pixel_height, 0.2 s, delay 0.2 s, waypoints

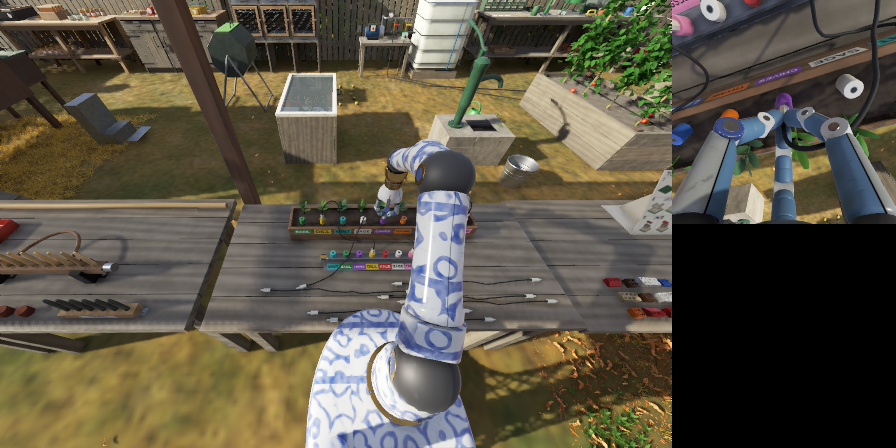R 199 674 602, 0 100 1, -68 -1 74, 5, tips 0 -10 146, 8 4 146, -11 6 146. Base. Head 0 51. Camera 826, 0 78 63, 100 0 0

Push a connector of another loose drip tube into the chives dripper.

R386206184501500500514t500493500i507505500m496503500 B500500500 E500500
